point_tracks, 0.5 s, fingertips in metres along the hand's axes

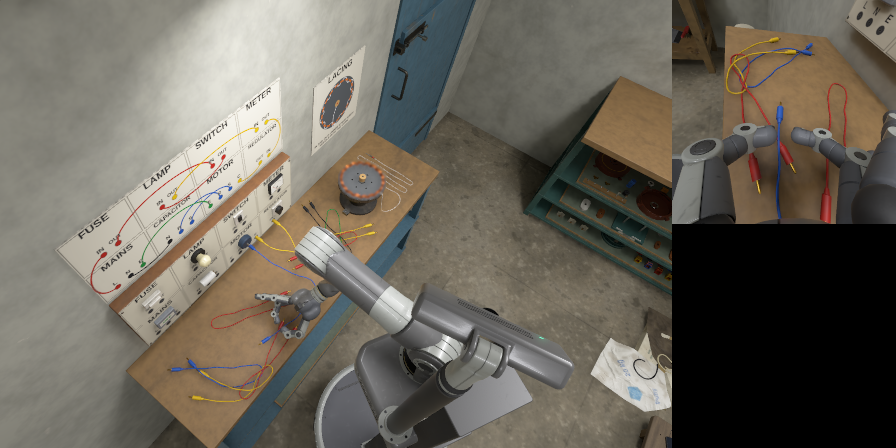R -200 358 1542, -76 63 18, -58 -77 25, 16, tips 0 -21 157, 30 124 157, 0 19 161, -30 123 159. Base. Camera 2381, 7 -53 -85
0: (303.2, 305.1, 1.520)
1: (280.6, 329.9, 1.537)
2: (274.9, 321.3, 1.546)
3 thumb: (0.000, -0.021, 0.157)
4 index: (0.030, 0.124, 0.157)
5 middle: (0.000, 0.019, 0.161)
6 ring: (-0.030, 0.123, 0.159)
base: (0.000, 0.000, 0.000)

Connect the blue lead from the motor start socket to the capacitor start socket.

0: (302.4, 306.3, 1.530)
1: (279.6, 331.0, 1.544)
2: (273.9, 322.4, 1.553)
4 index: (0.030, 0.124, 0.158)
5 middle: (0.000, 0.018, 0.161)
6 ring: (-0.030, 0.125, 0.156)
